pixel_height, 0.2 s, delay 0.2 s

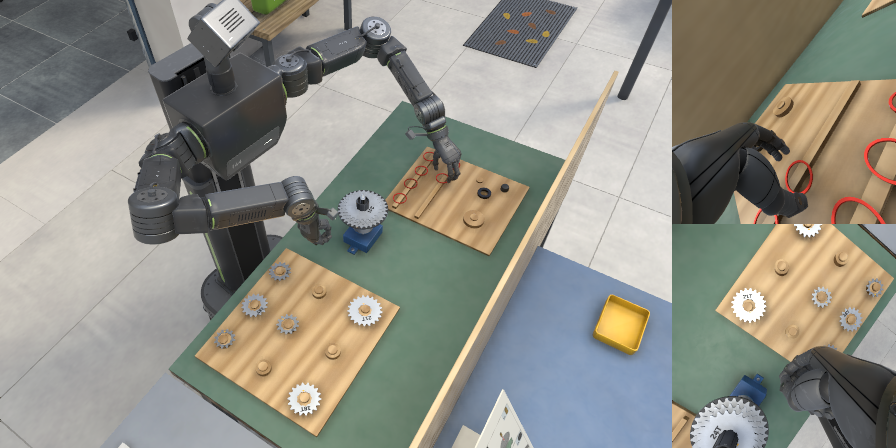R -59 1062 845, 54 57 62, -38 82 -43, 1, tips 18 56 92, 17 69 106, 3 70 106, -8 27 57, -17 28 51. L 277 1216 1163, 2 100 -2, -59 3 80, 49, tips 13 -8 104, 20 -70 106, 5 -70 105, -9 -33 56, -18 -33 50. Base. Camera 1259, -3 78 63, 100 4 0

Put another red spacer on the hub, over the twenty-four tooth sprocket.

R330225197500500500499t500500500i501500499m500500500r500500501l501500500 L441176027500500500501t500500500i500500500m500500500r500500500l500500500
